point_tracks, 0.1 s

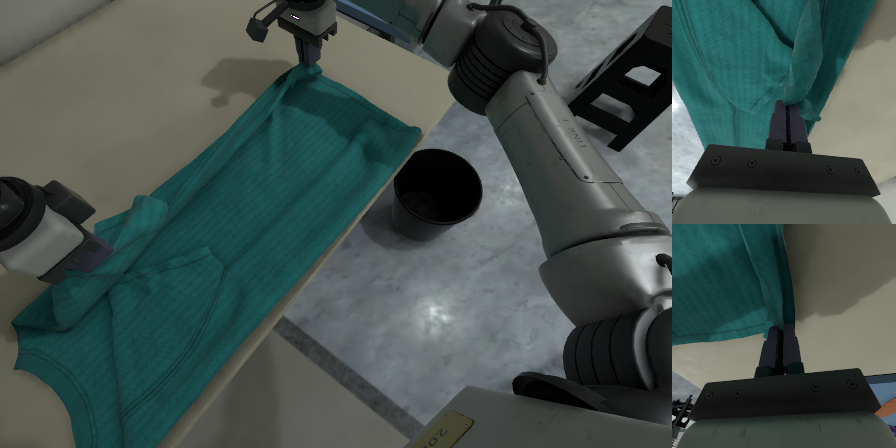R -51 -329 594, -1 40 92, -79 -56 24, 4. L -296 35 366, -1 40 92, -79 -56 24, 2. Base. Head -37 66. Camera 464, 0 -40 -92
0: (303.1, -14.1, 0.484)
1: (313.5, 57.0, 0.591)
2: (303.8, 51.6, 0.597)
10: (-16.2, 207.8, 0.256)
11: (83.2, 247.2, 0.369)
12: (94.2, 258.0, 0.363)
base: (0.000, 0.000, 0.000)
head: (-0.648, 1.157)

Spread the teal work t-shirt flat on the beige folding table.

0: (304.3, -11.0, 0.486)
1: (314.1, 58.9, 0.594)
2: (306.2, 54.5, 0.599)
10: (7.0, 223.7, 0.264)
11: (98.8, 258.1, 0.376)
12: (108.6, 267.8, 0.371)
